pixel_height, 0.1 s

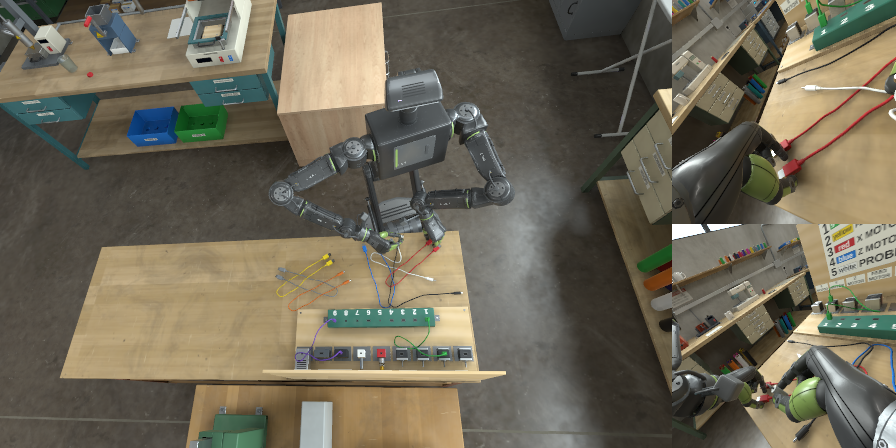R 58 1369 592, 80 48 37, 41 2 -91, 0, tips 16 37 124, 16 57 125, 7 45 63, -10 43 56, -22 42 51. L 195 1477 615, 0 100 -1, -59 0 81, 12, tips 15 -27 124, 15 -66 125, 6 -43 74, -10 -40 66, -22 -39 60. Base. Camera 1492, -13 89 44, 99 15 0

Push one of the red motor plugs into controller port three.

R398237122500500500500t502513496i502487495m500499500r500500500l500500500 L430241012500500500496t500495500i500504500m500500500r500500500l500500500 B500500500
